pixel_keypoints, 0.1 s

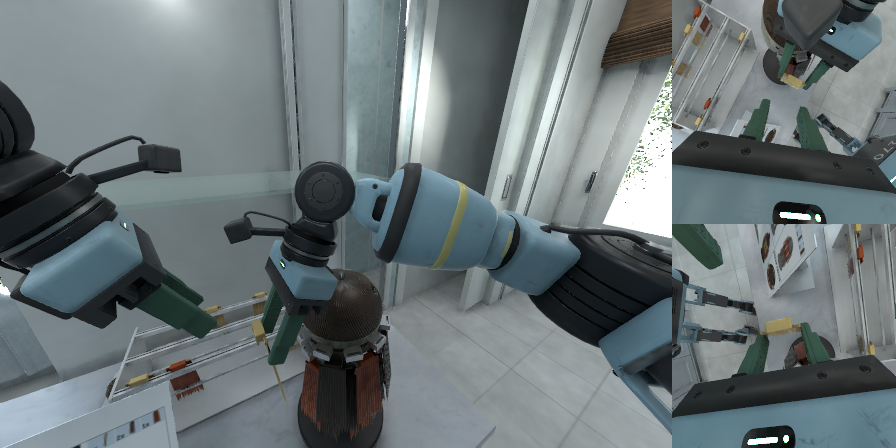R -85 154 303, -36 93 11, -50 -29 82, 45. L -152 93 239, 35 71 61, 69 25 -68, 39. Base. Camera 598, 0 -94 -34

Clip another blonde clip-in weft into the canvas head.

R474567502442702542439656520 L211526504346650539327614511 B500500500
